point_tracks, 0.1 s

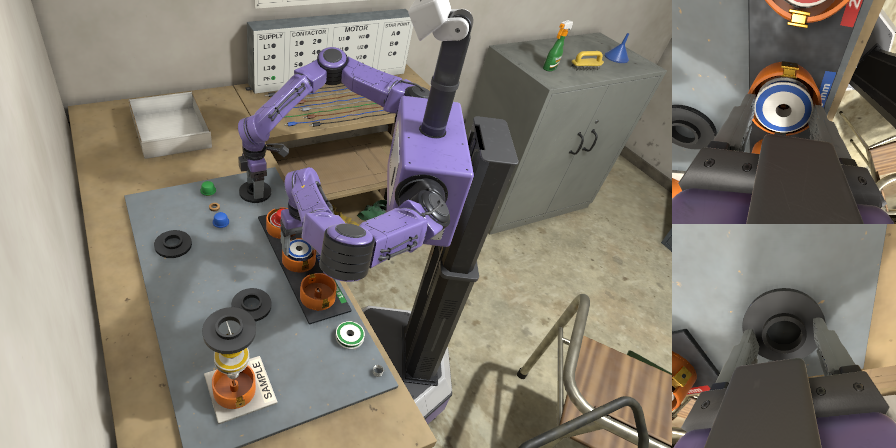R -252 -116 1618, -9 73 68, -37 -66 65, 68. L -98 59 1392, -9 73 68, 93 -19 32, 67. Base. Camera 1078, 9 -73 -68
0: (253.6, 154.3, 1.536)
1: (258.1, 194.6, 1.589)
2: (250.5, 177.2, 1.647)
10: (300.5, 211.8, 1.311)
11: (313.8, 241.7, 1.407)
12: (282.8, 248.3, 1.378)
base: (0.000, 0.000, 0.000)

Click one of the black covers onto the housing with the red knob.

0: (253.6, 154.4, 1.537)
1: (258.1, 194.7, 1.590)
2: (250.4, 177.3, 1.648)
10: (300.8, 212.7, 1.312)
11: (312.3, 242.9, 1.406)
12: (284.8, 248.7, 1.381)
